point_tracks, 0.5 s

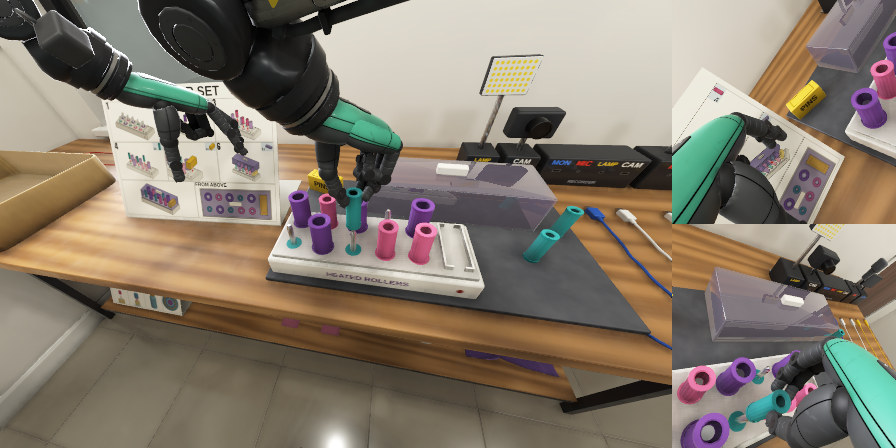R 24 -42 308, 8 72 69, 82 -44 36, 17, tips 15 31 124, 23 63 125, 6 62 125, -11 42 56, -22 42 51. L -214 -110 382, 7 71 70, -65 56 -51, 96, tips 15 9 124, 24 -103 125, 6 -102 125, -10 -40 66, -21 -39 60. Base. Camera 357, -6 -72 -69
0: (349.7, 95.7, 0.225)
1: (341.8, 198.0, 0.301)
2: (362.9, 187.6, 0.314)
3: (0.015, 0.031, 0.124)
4: (0.023, 0.063, 0.125)
5: (0.006, 0.062, 0.125)
6: (-0.011, 0.042, 0.056)
7: (-0.022, 0.042, 0.051)
10: (168.9, 76.3, 0.299)
11: (175.4, 173.8, 0.353)
12: (239.4, 145.6, 0.412)
13: (0.015, 0.009, 0.124)
14: (0.024, -0.103, 0.125)
15: (0.006, -0.102, 0.125)
16: (-0.010, -0.040, 0.066)
17: (-0.021, -0.039, 0.060)
base: (0.000, 0.000, 0.000)

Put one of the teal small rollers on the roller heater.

0: (346.9, 129.5, 0.244)
1: (345.5, 214.9, 0.324)
2: (357.2, 208.5, 0.331)
3: (0.016, 0.041, 0.122)
4: (0.023, 0.058, 0.124)
5: (0.006, 0.057, 0.123)
7: (-0.022, 0.041, 0.051)
10: (168.8, 76.4, 0.299)
11: (175.3, 173.9, 0.353)
12: (239.4, 145.6, 0.412)
14: (0.024, -0.103, 0.126)
16: (-0.010, -0.041, 0.066)
17: (-0.022, -0.039, 0.060)
